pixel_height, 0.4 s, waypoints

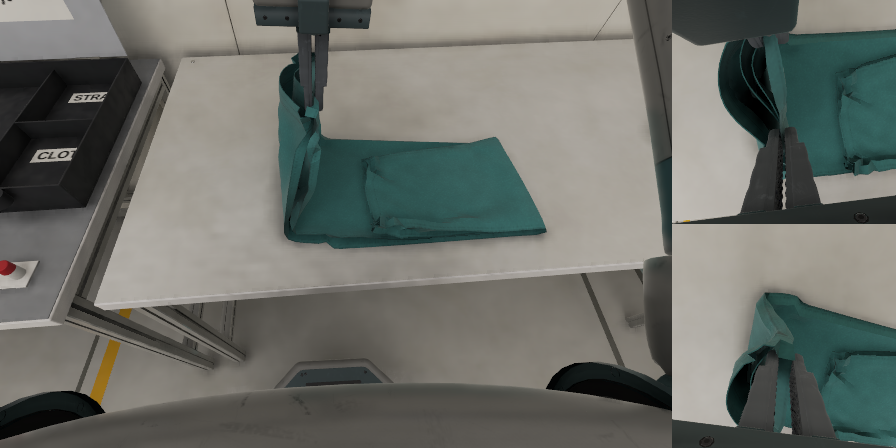R -39 285 516, -5 100 -8, 100 5 6, 13. L -34 285 407, -6 100 8, 100 5 6, 4. Base. Head -3 57. Camera 492, 0 84 54, 100 0 0

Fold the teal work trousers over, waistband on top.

R313060207500500500496 L313099207500500500499 B502380498 E499500
